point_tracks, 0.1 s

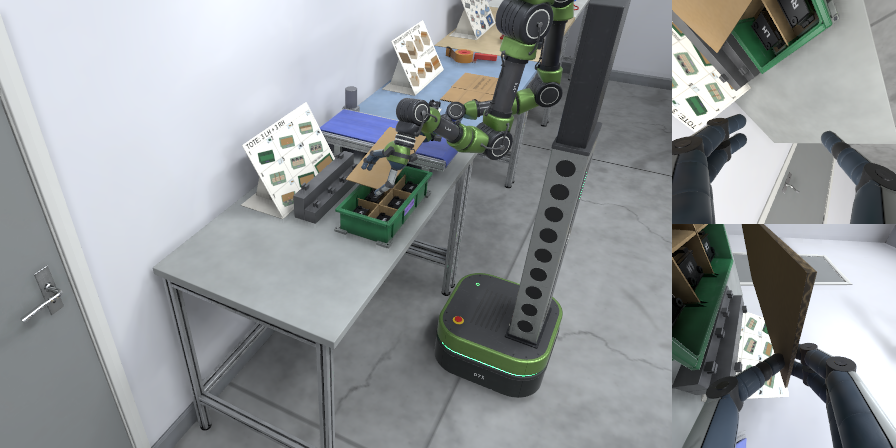R 252 -343 2130, -89 14 -44, 16 -80 -57, 0, tips 0 -6 143, 12 7 146, -12 9 146. L 113 -138 1711, -57 56 60, 28 82 -50, 82, tips 0 50 146, 12 -49 147, -12 -49 147. Base. Camera 2032, -1 -81 -58
0: (427.7, 130.1, 2.183)
1: (401.1, 134.6, 2.136)
2: (402.3, 129.9, 2.125)
3: (0.000, -0.006, 0.143)
4: (0.012, 0.007, 0.146)
5: (-0.012, 0.009, 0.146)
10: (397.4, 152.3, 1.639)
11: (377.7, 190.7, 1.685)
12: (367.1, 164.7, 1.736)
13: (0.000, 0.050, 0.146)
14: (0.012, -0.049, 0.147)
15: (-0.012, -0.049, 0.147)
base: (0.000, 0.000, 0.000)

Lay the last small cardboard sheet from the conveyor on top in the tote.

0: (427.7, 137.0, 2.144)
1: (400.9, 141.8, 2.097)
2: (402.1, 137.0, 2.085)
3: (0.000, 0.014, 0.132)
4: (0.012, -0.018, 0.132)
5: (-0.012, -0.014, 0.134)
10: (397.5, 152.3, 1.638)
11: (377.8, 190.7, 1.685)
12: (367.2, 164.7, 1.736)
14: (0.012, -0.050, 0.147)
15: (-0.012, -0.048, 0.147)
